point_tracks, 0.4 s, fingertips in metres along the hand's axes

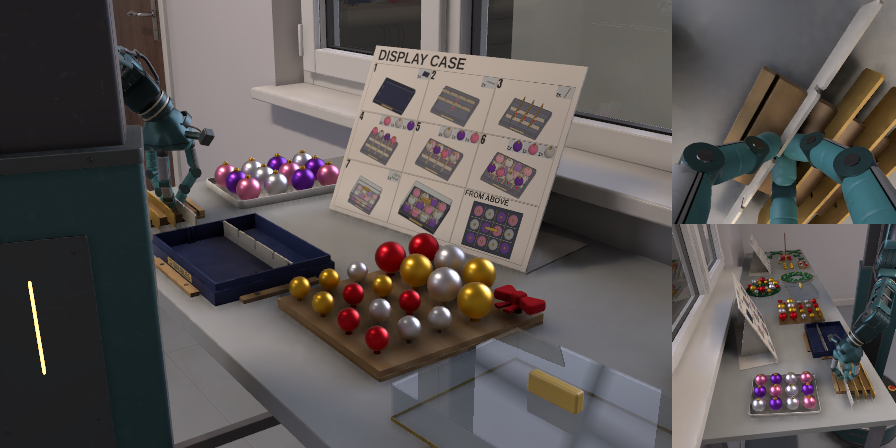R -290 -46 1421, 2 94 33, -88 18 -45, 1, tips 0 -11 153, 7 4 153, -7 4 153. Base. Camera 449, -3 -94 -33
0: (165.1, 130.7, 1.381)
1: (177.1, 196.2, 1.425)
2: (165.6, 198.1, 1.416)
3 thumb: (0.000, -0.011, 0.153)
4 index: (0.007, 0.004, 0.153)
5 middle: (-0.007, 0.004, 0.153)
base: (0.000, 0.000, 0.000)

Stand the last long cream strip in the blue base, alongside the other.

0: (164.2, 120.2, 1.375)
1: (188.1, 184.3, 1.429)
2: (152.4, 190.1, 1.400)
3 thumb: (0.000, 0.024, 0.129)
4 index: (-0.028, -0.017, 0.117)
5 middle: (0.031, -0.018, 0.114)
